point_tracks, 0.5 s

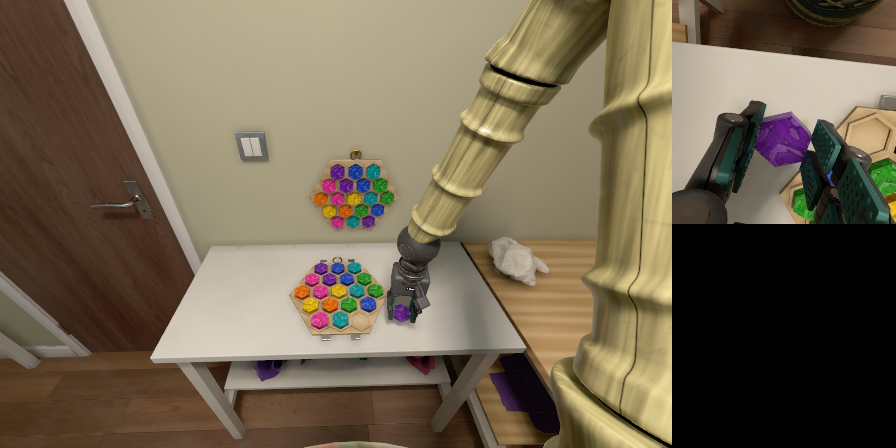R 174 225 674, 1 80 60, -99 -9 13, 43. Base. Head -13 36. Camera 661, 0 -81 -59
0: (408.6, 277.7, 0.602)
1: (413.3, 309.9, 0.670)
2: (388.9, 306.7, 0.678)
base: (0.000, 0.000, 0.000)
head: (-0.227, 0.634)

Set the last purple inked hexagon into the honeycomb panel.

0: (369.4, 277.9, 0.614)
1: (376.1, 308.2, 0.685)
2: (355.3, 307.8, 0.686)
